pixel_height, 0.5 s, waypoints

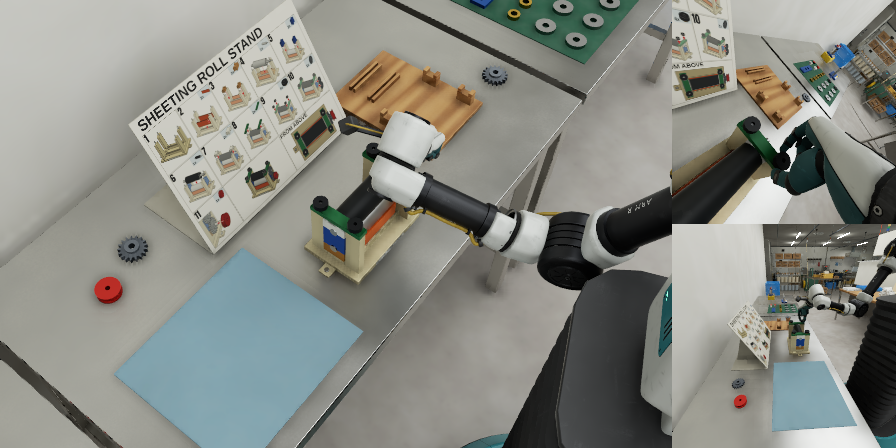R 124 1084 880, -1 100 -1, 32 1 95, 15, tips 15 27 125, 17 68 125, 7 45 63, -10 43 56, -22 42 51. Base. Camera 1233, 0 82 57, 100 0 0

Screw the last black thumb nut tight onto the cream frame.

R407166150501370500501t501498500i500499500m500500500r500500500l501499501 B500500500
